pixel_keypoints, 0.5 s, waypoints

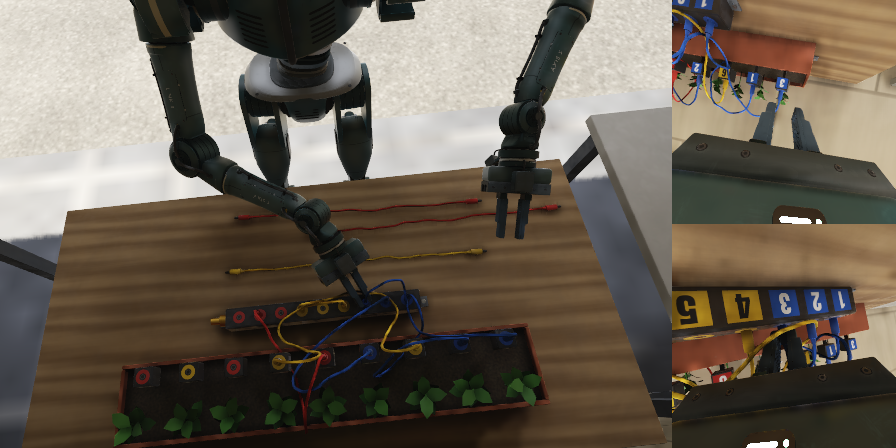R 58 160 850, 51 85 16, 82 -53 20, 11. L 329 15 750, -5 99 11, 100 6 -7, 24. Base. Camera 1729, -4 -40 -92

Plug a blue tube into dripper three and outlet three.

R497542505522615509529607506 L679418501684515501661511501 B500500500
